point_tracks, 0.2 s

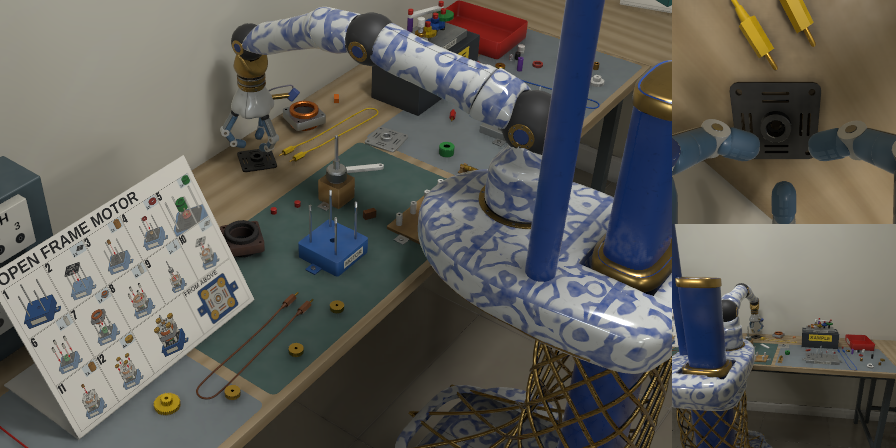R -178 -173 2196, 0 79 61, -27 59 -77, 38, tips 0 -27 132, 24 14 132, -23 13 132. Base. Camera 1257, 0 -79 -61
0: (251.4, 96.6, 2.123)
1: (258.2, 137.3, 2.218)
2: (249.6, 151.3, 2.174)
3: (0.000, -0.027, 0.132)
4: (0.024, 0.014, 0.132)
5: (-0.023, 0.013, 0.132)
base: (0.000, 0.000, 0.000)

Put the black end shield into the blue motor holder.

0: (250.3, 107.7, 2.146)
1: (257.2, 147.1, 2.242)
2: (248.6, 161.4, 2.197)
3: (0.000, -0.028, 0.133)
4: (0.024, 0.014, 0.133)
5: (-0.024, 0.014, 0.133)
